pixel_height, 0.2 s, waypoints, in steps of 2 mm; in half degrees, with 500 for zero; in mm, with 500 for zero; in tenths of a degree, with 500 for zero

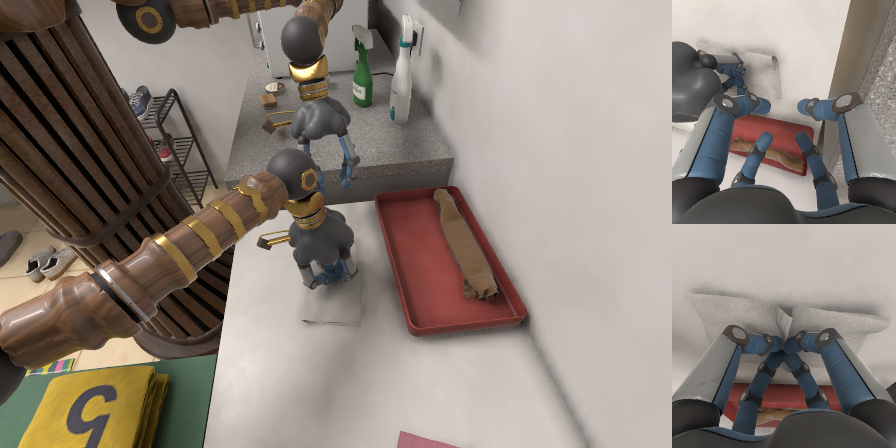R -30 584 389, 20 98 -1, 63 -12 77, 6, tips 0 -16 172, 11 0 170, 0 10 170, -9 -1 169. L -32 460 564, 14 94 -31, -75 31 59, 59, tips 0 40 178, 40 0 179, 0 -39 179, -39 0 179. Base. Camera 1419, -4 74 68, 100 5 0

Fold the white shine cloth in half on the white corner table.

R335272418501499501502t500498502i502500503m500503503r496501504 L332179479501500500501t500500500i500500499m500500500r500500500 B500500500
